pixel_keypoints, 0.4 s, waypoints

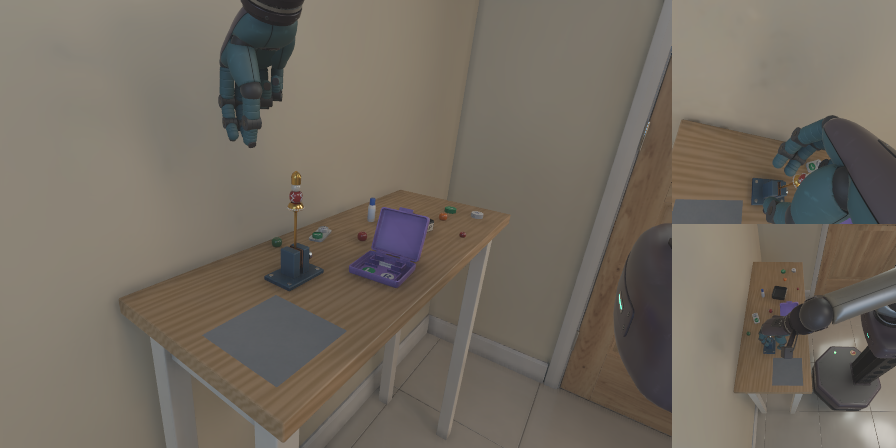R -109 -110 447, -5 94 35, -47 -33 82, 29, tips 15 25 124, 24 69 125, 6 69 125, -10 40 66, -21 39 60. Base. Camera 322, 5 -93 -35

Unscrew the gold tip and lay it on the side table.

R461225758464360741456353734t500499500i500500501m500500500r500500500l500499500 B500500500
